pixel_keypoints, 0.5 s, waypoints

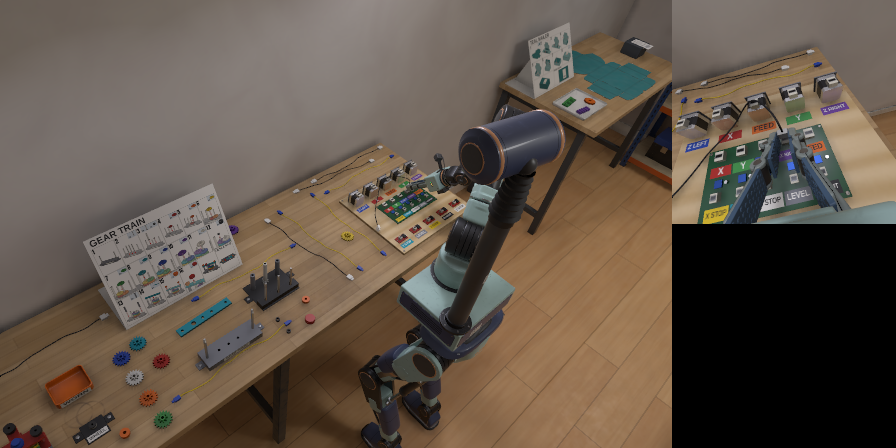R 305 -151 2052, -54 10 84, 74 -42 52, 16. Base. Camera 1384, 9 -70 -71

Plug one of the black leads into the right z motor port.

R595436503573445505576442501 B500500500
